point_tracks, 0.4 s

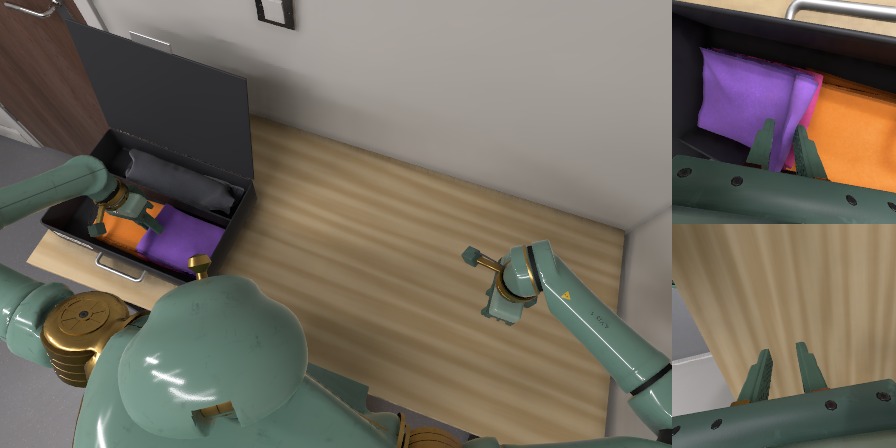R 298 152 867, -2 41 91, 36 -85 39, 30. L -434 7 1064, 32 51 80, -87 -17 45, 24. Base. Camera 1838, 2 -41 -91
0: (512.9, 284.0, 0.757)
1: (486.5, 313.6, 0.857)
2: (492.3, 289.9, 0.876)
10: (116.2, 198.1, 0.968)
11: (145.7, 224.5, 1.074)
12: (158.4, 227.7, 1.054)
base: (0.000, 0.000, 0.000)

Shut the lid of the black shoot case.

0: (513.0, 284.0, 0.757)
1: (486.6, 313.6, 0.857)
2: (492.4, 289.9, 0.876)
10: (111.8, 195.9, 0.965)
11: (141.3, 222.4, 1.072)
12: (154.9, 225.9, 1.050)
